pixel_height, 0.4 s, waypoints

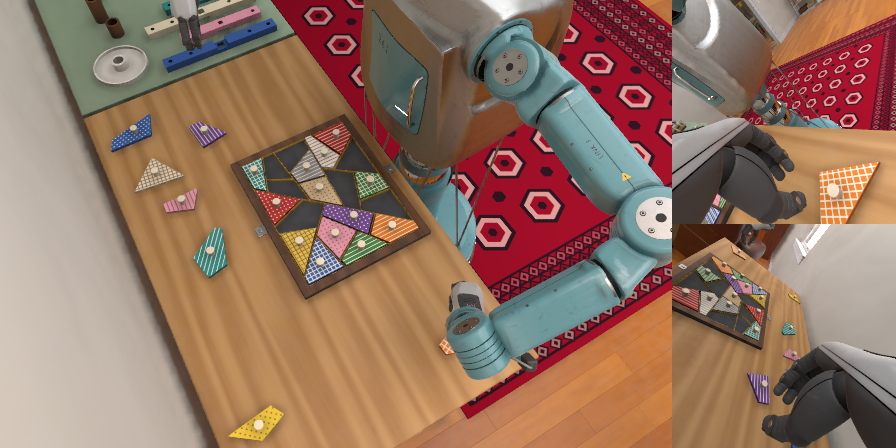R -323 804 920, 0 100 0, 7 0 -100, 25, tips 15 27 124, 21 67 125, 4 66 125. L 212 896 294, -1 100 1, -11 0 -99, 25, tips 15 -26 124, 21 -67 125, 4 -67 125. Base. Camera 986, -1 88 48, 100 1 0

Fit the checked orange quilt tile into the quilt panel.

R196037182500500500501t500500500i500500500m500500500 L461322089499500499499t500500500i500500500m500500500 B500500500
